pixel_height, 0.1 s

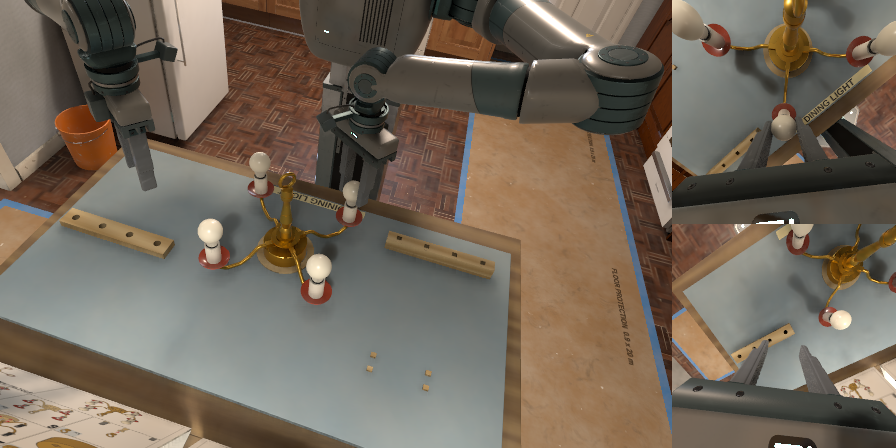R -283 546 598, 0 100 0, 59 0 -81, 58. L 100 624 668, 0 100 0, -63 0 78, 42. Base. Camera 757, 8 73 68, 99 -10 0

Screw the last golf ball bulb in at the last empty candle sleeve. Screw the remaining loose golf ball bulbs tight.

R140170211500500500500 L352191133500501500516 B500500500
